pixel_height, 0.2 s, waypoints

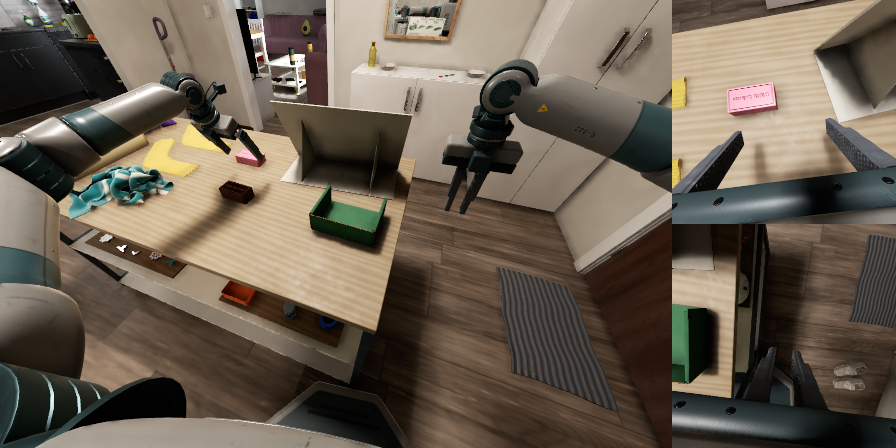R 297 371 416, 4 100 -2, 93 -4 -37, 24. L -325 395 722, 17 88 45, 93 0 -36, 128. Base. Camera 496, 0 72 69, 100 0 0

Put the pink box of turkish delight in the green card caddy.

R455206125 L239149086512499495500 B500500500
